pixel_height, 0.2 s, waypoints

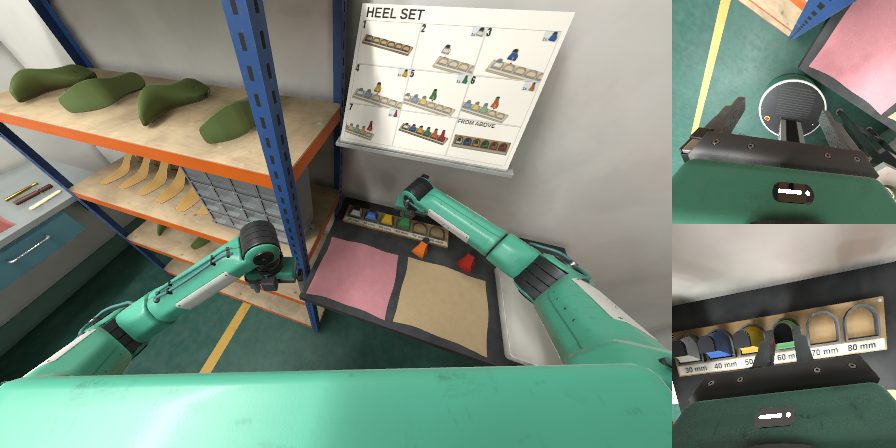R 282 654 606, 14 91 40, 94 0 -33, 26. L -153 576 262, 0 100 0, 100 0 2, 110. Base. Camera 730, 0 76 65, 100 0 0

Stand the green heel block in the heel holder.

R405215066500500500474 L279287154500500500500 B500500500
